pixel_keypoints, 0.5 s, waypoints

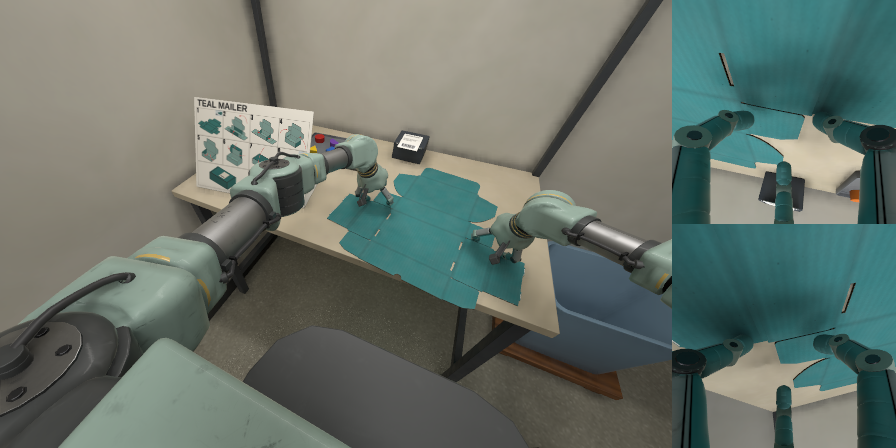R 447 46 724, 16 27 95, -35 -89 31, 70, tips 0 -44 146, 37 21 147, -37 21 147. L 148 -101 864, 37 37 85, -92 27 28, 69, tips 0 42 146, 37 -22 147, -37 -22 147. Base. Camera 593, 0 -69 -73

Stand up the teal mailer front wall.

R674522479660557485639511483t500497501i501501500m499501500 L520452437515485447543468452t500506501i500501500m500501500 B501500500
